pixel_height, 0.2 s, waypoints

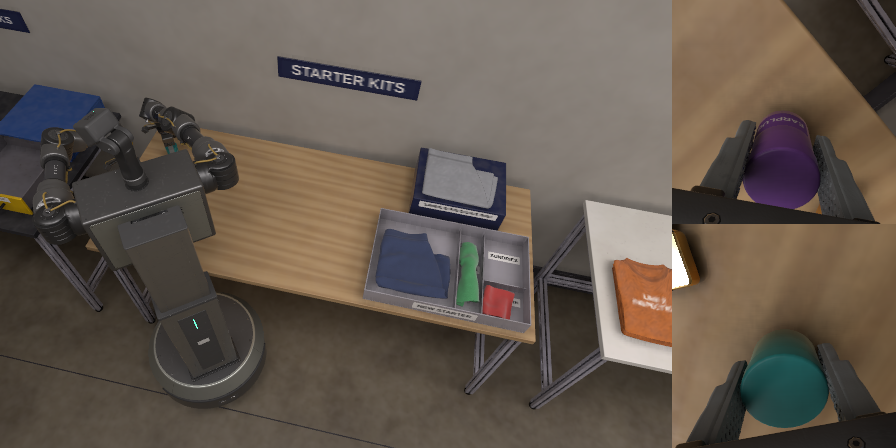R -688 1651 1586, 0 100 0, -37 0 93, 53. L -800 1642 1388, 0 100 0, -37 0 93, 45. Base. Camera 1681, 4 81 58, 100 -5 0

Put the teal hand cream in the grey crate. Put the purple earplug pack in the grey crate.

R168143072500500500495 L133174071500500500495
